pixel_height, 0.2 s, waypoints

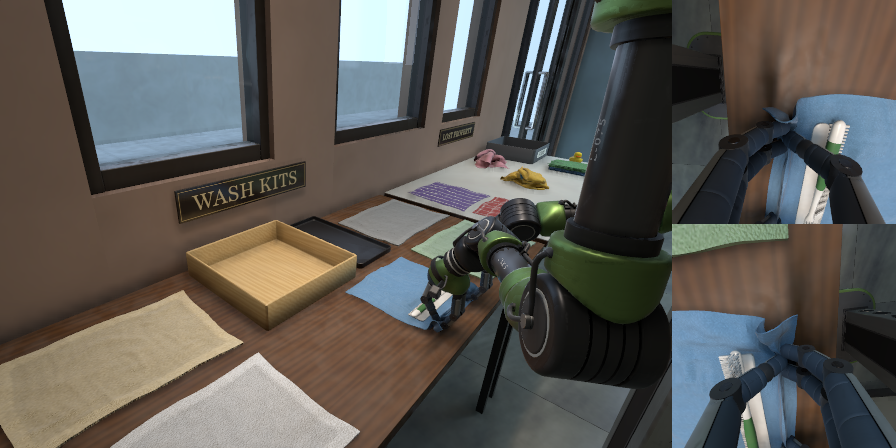R 356 529 786, -1 100 0, 75 0 -66, 0, tips 0 -5 144, 12 5 146, -12 2 146. L 255 529 677, 0 100 0, -75 0 66, 0, tips 0 7 144, 12 -2 146, -12 -2 146. Base. Camera 546, 2 41 91, 100 -4 0

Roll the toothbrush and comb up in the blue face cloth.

R468293015500500500500t500527483i500478487m500480488 L439320014500500500501t500474484i500522487m500521488 B500500500
